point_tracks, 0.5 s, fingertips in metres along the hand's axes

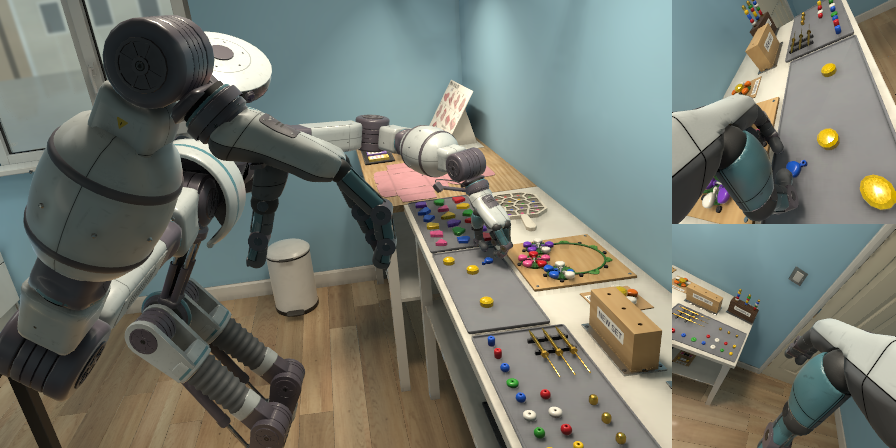R -21 29 598, 14 92 37, 98 -7 -19, 119, tips 21 -14 152, 30 130 154, 6 130 155. L 418 80 1443, 13 92 38, -47 -28 84, 13, tips 24 -34 134, 26 -82 135, 9 -54 93. Camera 1546, -13 -92 -37
0: (298.6, 144.3, 0.553)
1: (256.8, 252.9, 0.611)
2: (378.3, 245.3, 0.584)
3 thumb: (0.021, -0.014, 0.152)
4 index: (0.030, 0.130, 0.154)
5 middle: (0.006, 0.130, 0.155)
10: (489.8, 211.5, 1.397)
11: (486.2, 250.7, 1.457)
12: (495.1, 254.8, 1.429)
13 thumb: (0.024, -0.034, 0.134)
14 index: (0.026, -0.082, 0.135)
15 middle: (0.009, -0.054, 0.093)

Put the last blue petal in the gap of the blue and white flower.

0: (298.7, 144.4, 0.553)
1: (256.8, 252.9, 0.611)
2: (378.4, 245.3, 0.584)
10: (488.6, 217.8, 1.404)
11: (485.4, 256.8, 1.462)
12: (493.4, 260.5, 1.437)
13 thumb: (0.024, -0.038, 0.134)
14 index: (0.026, -0.078, 0.135)
